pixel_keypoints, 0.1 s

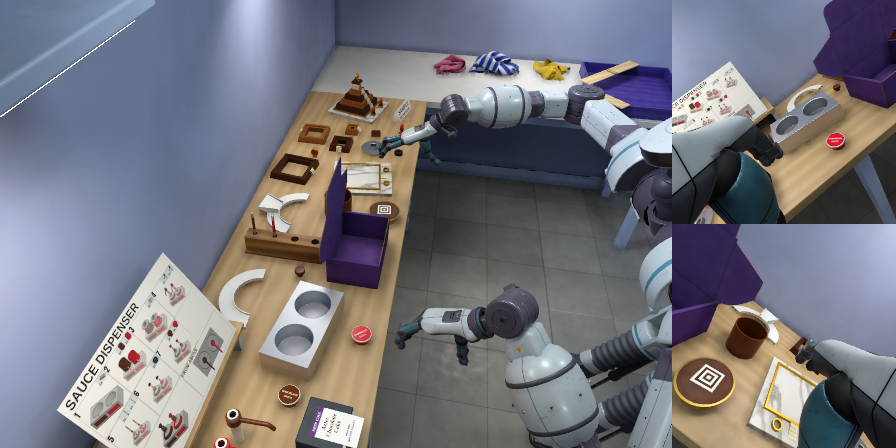R 266 -227 1889, -8 73 68, -99 -14 4, 119, tips 21 -44 130, 30 160 131, 6 161 132. L 226 289 1196, -8 73 68, 93 29 -21, 119, tips 21 14 152, 30 -130 154, 6 -130 154. Base. Camera 1234, -1 -75 -66

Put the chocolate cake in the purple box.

R571368485586412487547408483t500500499 L607637500625699500567669500 B500500500
